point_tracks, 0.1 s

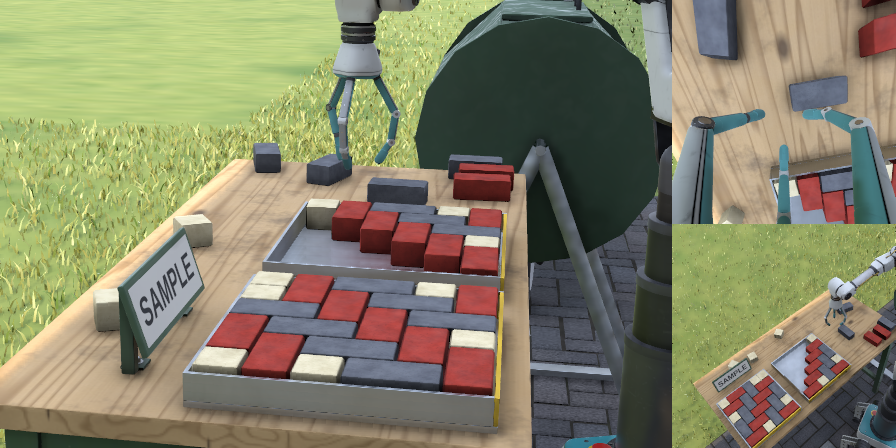R 35 -116 1966, -1 96 28, 63 22 -74, 66, tips 0 -40 200, 34 20 199, -34 20 200. Base. Camera 518, 2 -96 -28
0: (356.3, 88.9, 1.932)
1: (339.7, 152.6, 1.998)
2: (371.2, 161.3, 1.934)
3: (0.000, -0.040, 0.200)
4: (0.034, 0.020, 0.199)
5: (-0.034, 0.020, 0.200)
base: (0.000, 0.000, 0.000)

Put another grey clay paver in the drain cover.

0: (343.6, 83.4, 1.992)
1: (327.9, 145.0, 2.059)
2: (357.2, 153.8, 1.994)
3: (0.000, -0.039, 0.199)
5: (-0.033, 0.019, 0.199)
